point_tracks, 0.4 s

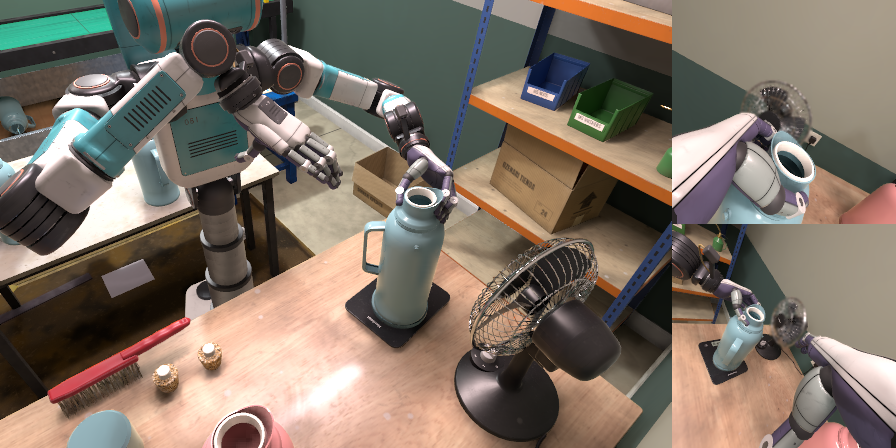R -78 -82 737, -3 74 67, 96 22 -19, 93, tips 15 -36 105, 21 130 99, 4 132 103, -12 133 99, -32 124 76. L 166 -35 865, -40 84 -37, -91 -30 29, 61, tips 15 -5 123, 21 -78 123, 4 -83 123, -13 -90 119, -28 -92 103. Camera 881, 3 -74 -67
0: (284.3, 105.8, 0.656)
1: (255.5, 166.0, 0.748)
2: (320.2, 179.7, 0.726)
3: (0.015, -0.036, 0.105)
4: (0.021, 0.130, 0.099)
5: (0.004, 0.132, 0.103)
6: (-0.012, 0.133, 0.099)
7: (-0.032, 0.124, 0.076)
10: (440.6, 155.6, 0.910)
11: (401.3, 198.6, 0.876)
12: (441.9, 210.7, 0.853)
13: (0.015, -0.005, 0.123)
14: (0.021, -0.078, 0.123)
15: (0.004, -0.083, 0.123)
16: (-0.013, -0.090, 0.119)
17: (-0.028, -0.092, 0.103)

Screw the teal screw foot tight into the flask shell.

0: (284.2, 105.7, 0.656)
1: (255.4, 166.0, 0.748)
2: (320.1, 179.7, 0.726)
3: (0.015, -0.037, 0.105)
5: (0.004, 0.131, 0.103)
6: (-0.012, 0.132, 0.100)
7: (-0.032, 0.124, 0.077)
10: (440.5, 155.5, 0.910)
11: (400.3, 198.2, 0.877)
12: (442.8, 210.8, 0.853)
13: (0.015, -0.003, 0.122)
14: (0.021, -0.081, 0.123)
15: (0.004, -0.086, 0.123)
16: (-0.013, -0.093, 0.119)
17: (-0.028, -0.096, 0.102)
